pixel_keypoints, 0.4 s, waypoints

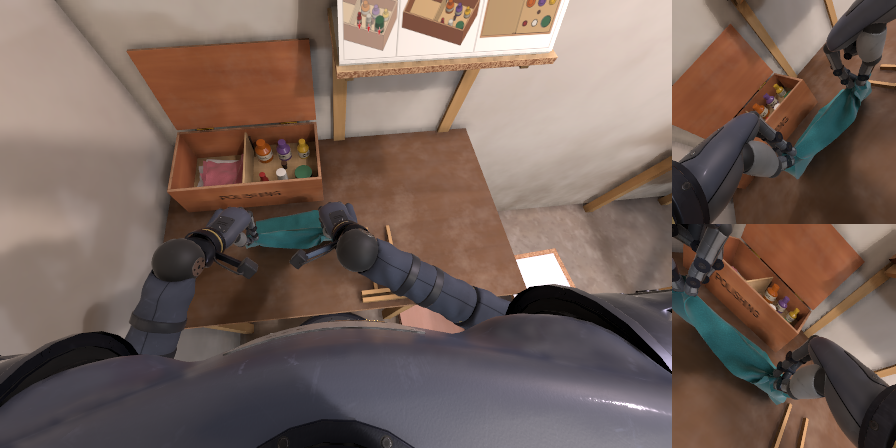R -16 15 685, -4 32 95, -29 -91 29, 0, tips 15 38 126, 24 53 126, 6 53 126, -10 43 56, -22 42 51. L -200 28 651, 4 32 95, -25 92 -30, 0, tips 15 -37 125, 25 -46 124, 6 -50 125, -10 -43 56, -22 -42 51. Base. Head -6 66. Camera 782, 0 -41 -91

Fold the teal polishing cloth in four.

R495507525496537518492522522t502519493i498493497m499492496r500500500l500500500 L399516523416544518419532519t502483494i497506497m500506497r500500500l501500501 B500500500
